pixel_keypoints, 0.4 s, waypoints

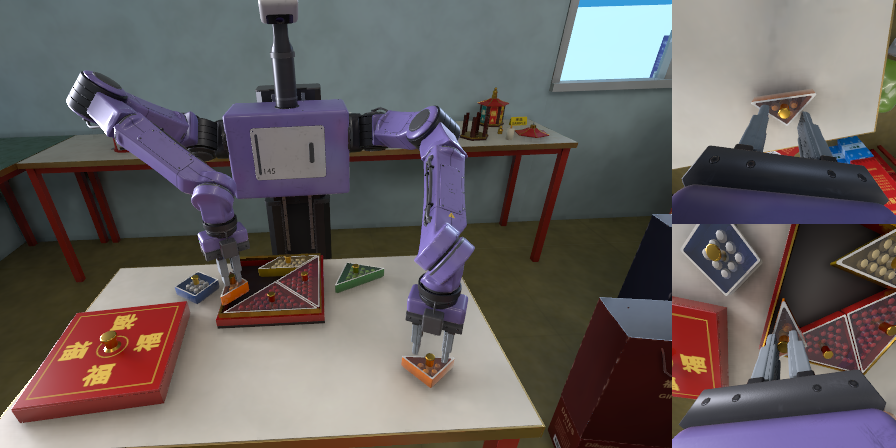R -240 122 859, 3 88 48, 86 -27 44, 16. L 176 231 691, 2 88 47, 92 16 -35, 42. Base. Camera 606, -3 -88 -48

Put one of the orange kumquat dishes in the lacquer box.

R385514504391583508399578500 L600608500 B500500500
